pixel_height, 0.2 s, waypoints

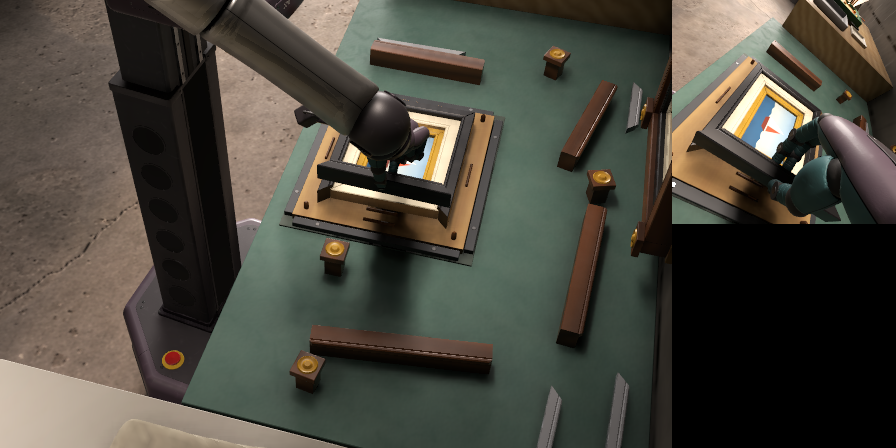R 75 933 912, 1 100 2, 30 -2 95, 15, tips 15 32 124, 24 61 125, 6 61 125, -10 42 56, -22 42 51. Base. Camera 1043, 0 75 66, 100 0 0

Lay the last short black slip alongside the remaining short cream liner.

R381184089500496500485t502520493i499489496m499491496r500499501l500500500 B500500500
